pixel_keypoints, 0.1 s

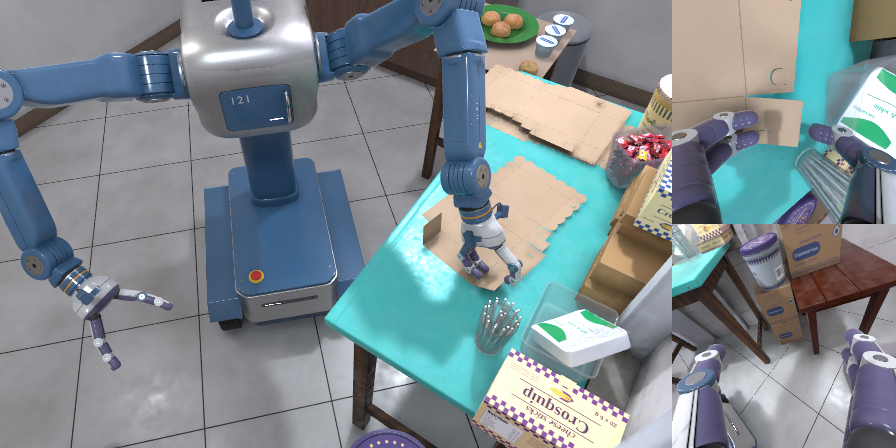R -398 221 1035, 75 66 7, -62 74 -27, 126, tips 0 -75 146, 12 74 147, -12 74 147. L 323 108 1037, 36 83 42, 55 17 -82, 50, tips 0 34 134, 12 -34 136, -12 -33 135. Camera 1618, -2 -62 -78

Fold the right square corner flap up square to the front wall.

R258604500330619500278705500 L643505498673586496643571501t500503502i500497502m500497502
